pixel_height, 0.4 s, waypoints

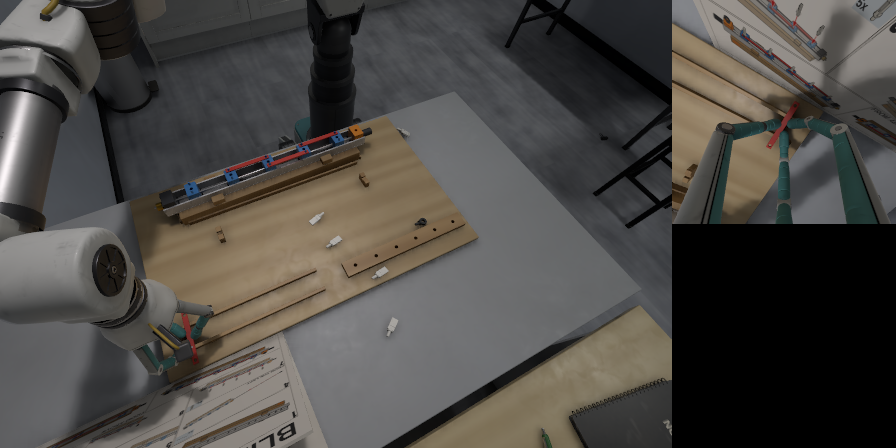R -228 576 104, 0 100 0, -90 0 -43, 11, tips 0 -11 199, 10 7 199, -10 6 199. Base. Camera 607, 3 87 49, 100 -3 0

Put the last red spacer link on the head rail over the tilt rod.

R186337031500500500489t500499500i494496500m506496500 B500500500
